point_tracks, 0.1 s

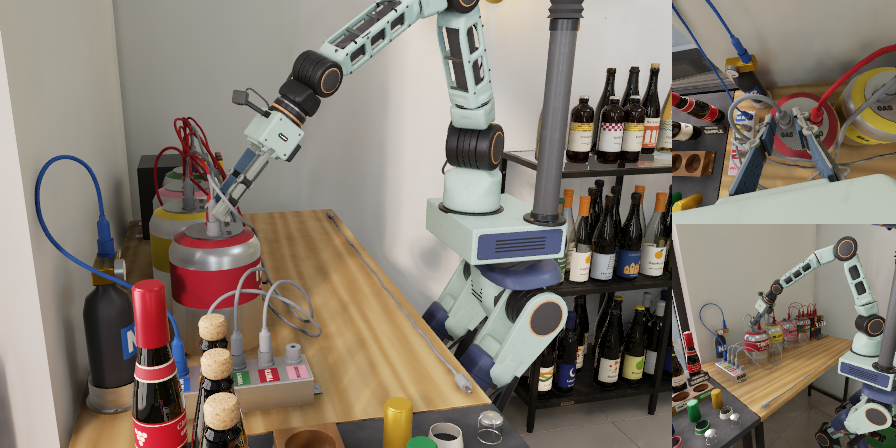R -197 -33 1092, -59 81 -4, -41 -26 87, 31. Base. Camera 551, 0 -96 -29
0: (261.5, 147.4, 1.096)
1: (223.8, 207.4, 1.070)
2: (216.3, 200.4, 1.114)
base: (0.000, 0.000, 0.000)

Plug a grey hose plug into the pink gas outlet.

0: (262.8, 146.6, 1.097)
1: (225.2, 206.6, 1.071)
2: (217.6, 199.6, 1.115)
